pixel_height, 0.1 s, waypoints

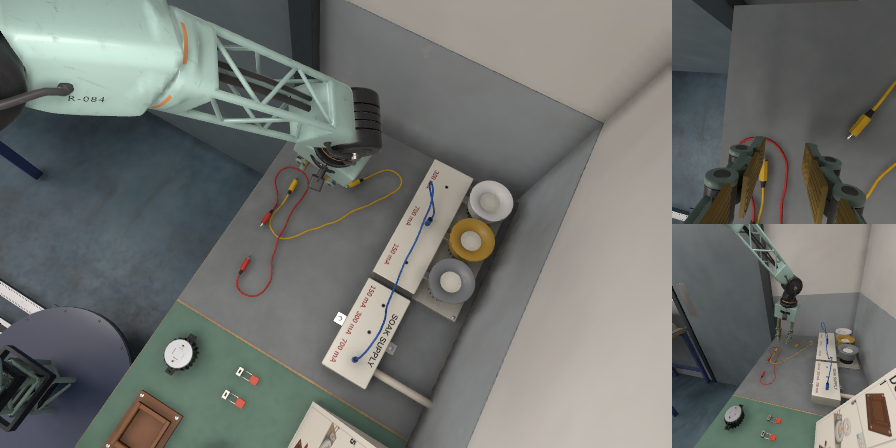R -7 893 435, -16 96 25, 82 27 -51, 44. Base. Camera 969, 4 94 33, 100 -4 0

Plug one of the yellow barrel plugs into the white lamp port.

R325167082490510511500 B500500500
